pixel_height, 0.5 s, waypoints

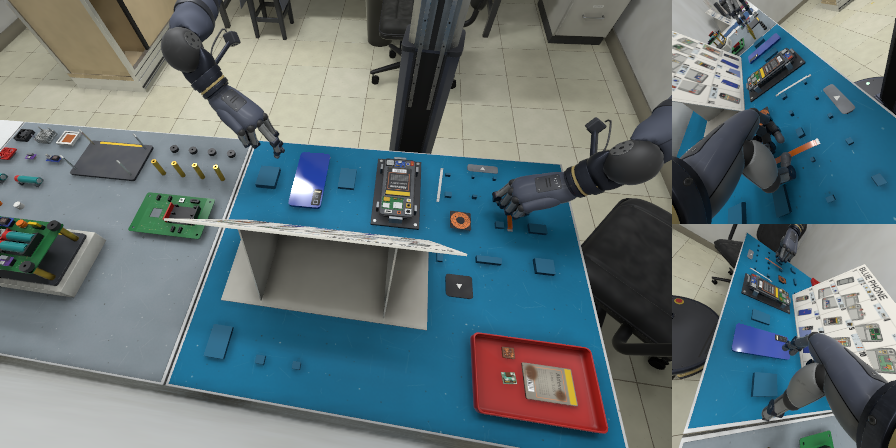R -203 536 525, 1 100 0, 84 -1 -54, 94, tips 15 -8 124, 24 101 126, 6 102 125, -10 40 66, -21 39 60. L 361 626 386, 1 100 7, 99 -1 -13, 7, tips 18 -31 106, 18 -64 108, 6 -43 74, -10 -40 66, -22 -39 60. Base. Camera 649, -5 87 49, 100 5 0

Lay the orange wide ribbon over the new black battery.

R259141113500500500501t500499500i500500500r500500500l500500500 L506213000500500500499t500500500i500501500m500500500r500500500l500500500 B500500500
